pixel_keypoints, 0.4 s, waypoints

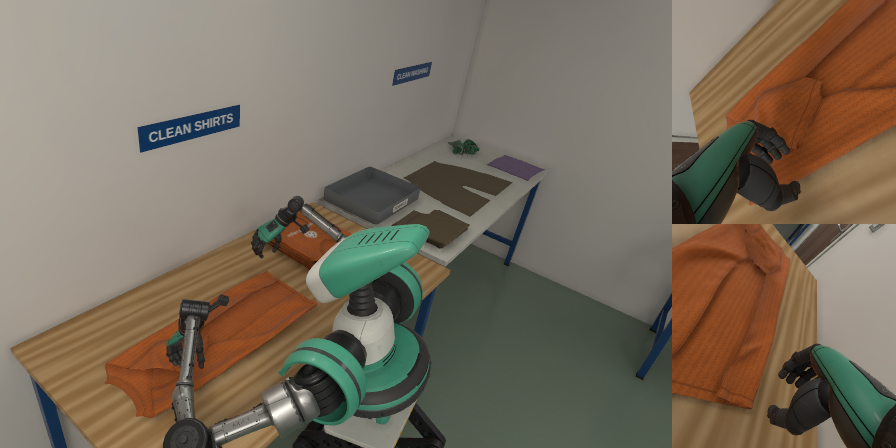R -255 105 1794, -17 71 69, -82 28 -49, 40, tips 15 20 124, 21 74 125, 4 74 125, -12 74 121, -28 77 109. L -399 389 1362, 16 94 31, 77 8 -64, 39, tips 15 -20 124, 21 -74 125, 4 -74 125, -12 -74 121, -28 -76 109. Base. Camera 1964, 11 -85 -51

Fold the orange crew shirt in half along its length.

R442501502444541489431546484t500500500i501501500m500500500 L348648500366708498352698502t500500500i500499501m500499501l500500500 B500500500
